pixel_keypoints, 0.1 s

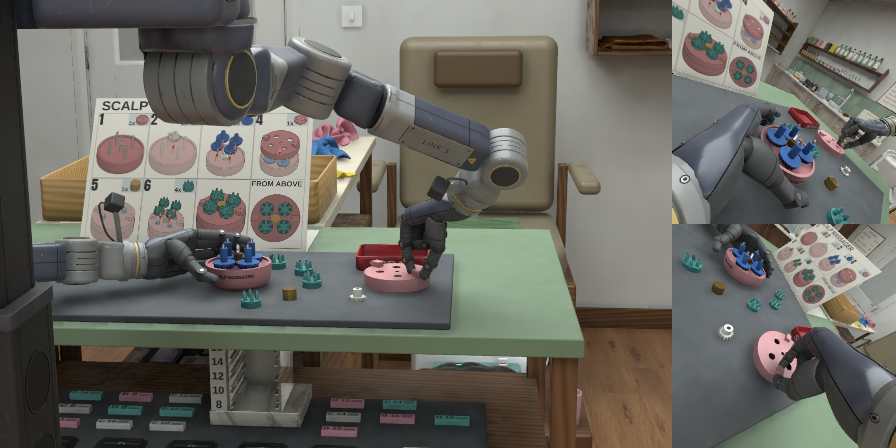R 127 68 1719, -11 94 33, -68 -32 66, 3, tips 15 35 124, 16 61 125, 6 45 63, -10 42 56, -22 42 51. L -165 58 1760, 94 29 -17, -27 38 -88, 96, tips 15 21 118, 21 -115 119, 4 -115 120, -12 -116 116, -28 -111 97. Base. Camera 485, -1 -98 -22

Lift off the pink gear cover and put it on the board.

R590458501585571502576564500t502506498i502493498m500499501r500501500l501499501 L325521500381577500407532500t500500500i500500500m500500500r500500500l500499499
